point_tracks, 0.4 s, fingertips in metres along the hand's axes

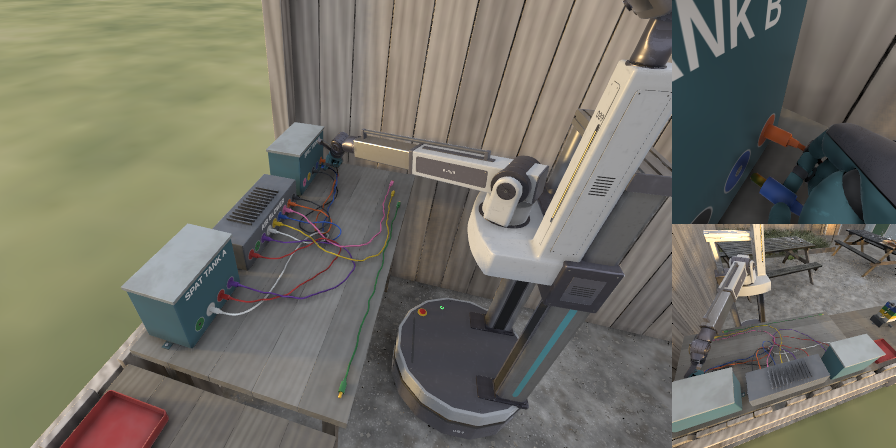R -51 -267 1730, -43 74 52, 24 -46 85, 0, tips 19 35 104, 19 60 104, 8 32 69, -8 28 63, -17 31 55. Base. Camera 902, 2 -78 -62
0: (335.1, 147.8, 1.668)
1: (324.0, 169.2, 1.722)
2: (325.1, 167.9, 1.739)
3 thumb: (0.019, 0.035, 0.104)
4 index: (0.019, 0.060, 0.104)
5 middle: (0.008, 0.032, 0.069)
6 ring: (-0.008, 0.028, 0.063)
7 little: (-0.017, 0.031, 0.055)
base: (0.000, 0.000, 0.000)

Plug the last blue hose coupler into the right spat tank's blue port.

0: (333.5, 147.8, 1.672)
1: (322.0, 169.0, 1.725)
2: (323.1, 167.6, 1.742)
3 thumb: (0.020, 0.046, 0.097)
4 index: (0.021, 0.048, 0.097)
5 middle: (0.007, 0.033, 0.069)
6 ring: (-0.008, 0.028, 0.062)
7 little: (-0.017, 0.031, 0.056)
